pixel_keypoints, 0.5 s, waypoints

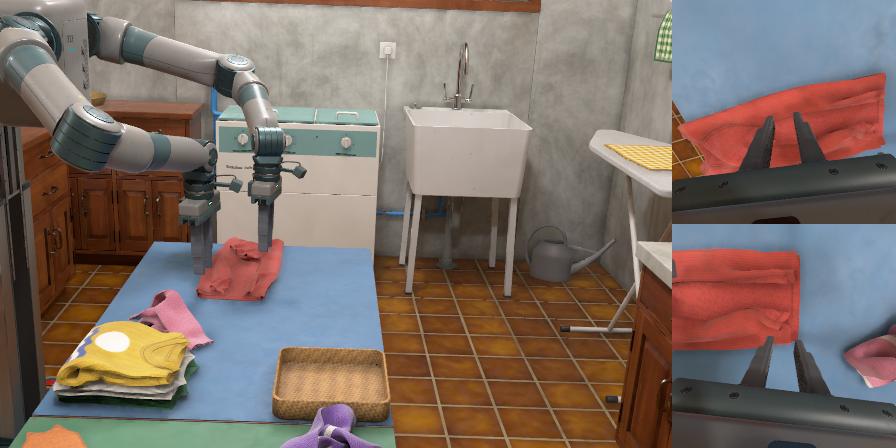R -304 96 1769, -1 95 32, -23 31 -92, 33. L -177 51 1928, -6 96 27, -15 26 -95, 31. Base. Camera 1476, 3 -95 -30

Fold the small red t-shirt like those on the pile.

R365486500368556498364566500 L431462491429538490432526494 B500500500
